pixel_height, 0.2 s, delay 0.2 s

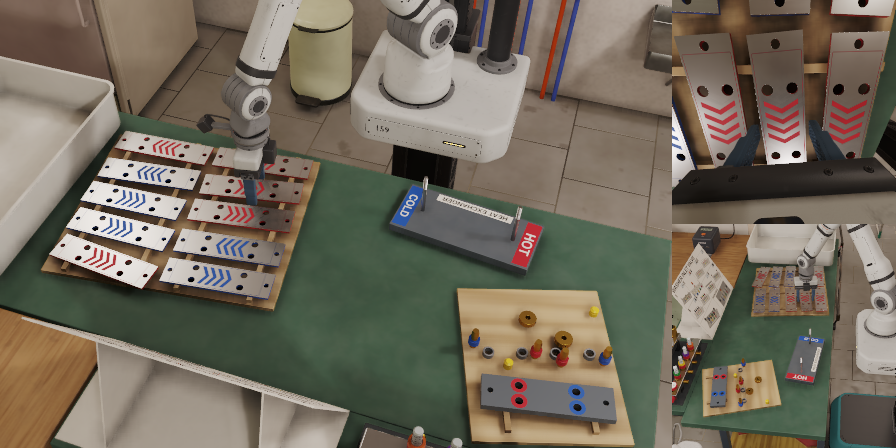R -160 1127 1141, 0 100 -1, 14 1 99, 63. Base. Camera 1156, 0 74 68, 100 0 0

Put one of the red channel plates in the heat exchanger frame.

R255185029500501500479 B500500500
